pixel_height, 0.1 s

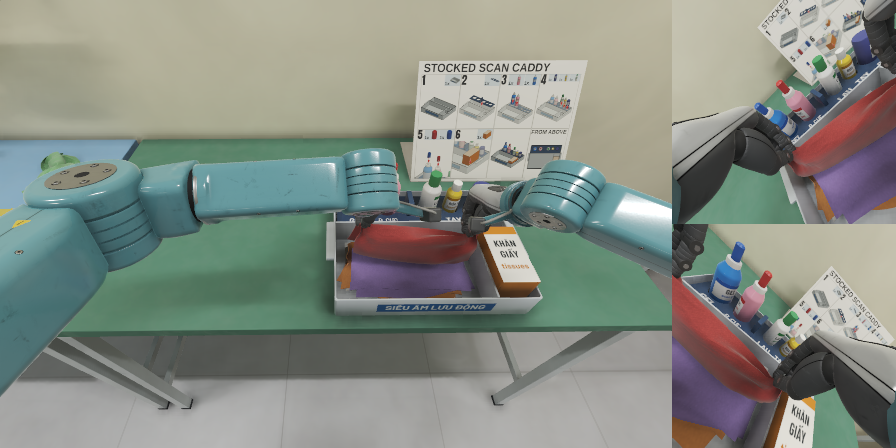R 254 450 377, 0 100 2, 1 -2 100, 0, tips 15 46 122, 21 55 126, 4 53 124. L 54 431 379, 0 100 2, -2 2 -100, 0, tips 15 -48 121, 23 -55 125, 4 -53 124. Base. Head 0 49. Camera 577, 0 75 66, 100 0 0

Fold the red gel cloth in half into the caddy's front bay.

R470223137504500500500t504525487i499478489m501492496 L365213162504500500500t505478488i497521490m500509496 B500500500 E499500
